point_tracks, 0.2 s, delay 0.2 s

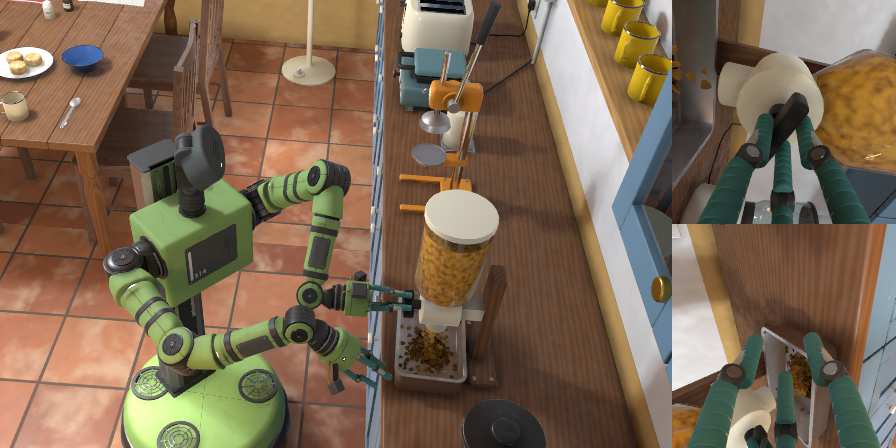R 97 333 1623, 75 54 38, -62 77 14, 41. L 167 187 1743, 100 8 0, 8 -100 -5, 22. Camera 1501, 6 -73 -69
0: (337.9, 348.0, 1.577)
1: (387.3, 363.4, 1.619)
2: (370.2, 383.8, 1.627)
10: (354.8, 297.7, 1.743)
11: (405.9, 293.0, 1.742)
12: (404.4, 310.6, 1.744)

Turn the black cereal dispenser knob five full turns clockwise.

0: (337.8, 348.3, 1.577)
1: (387.2, 363.7, 1.618)
2: (370.1, 384.1, 1.627)
10: (354.5, 299.7, 1.742)
11: (405.4, 300.7, 1.735)
12: (404.4, 306.2, 1.748)
